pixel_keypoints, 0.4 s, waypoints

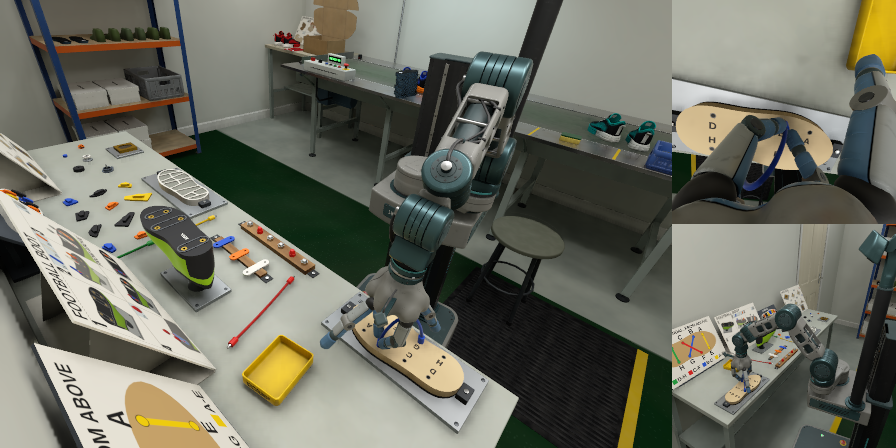R 89 214 669, -16 83 53, -29 -56 78, 4, tips 0 -9 159, 113 0 146, 0 14 159, -114 0 146. Base. Camera 609, 7 -82 -57

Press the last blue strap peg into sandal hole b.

R562598500547672504544660498t500509495i495500503m500487494r504500503 B500500500
